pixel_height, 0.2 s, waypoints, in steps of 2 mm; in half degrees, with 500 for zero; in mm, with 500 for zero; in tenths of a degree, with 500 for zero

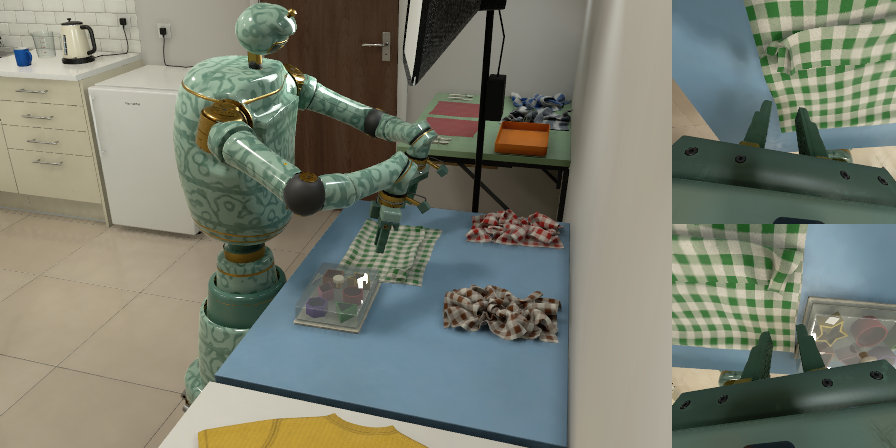R 96 761 1484, -21 98 3, 4 4 -100, 30. L 190 761 1758, -17 98 10, -62 -3 -78, 30. Base. Camera 1638, -1 43 90, 100 2 0

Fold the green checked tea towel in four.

R374244437501484497500 L401201436497516499500 B500500500
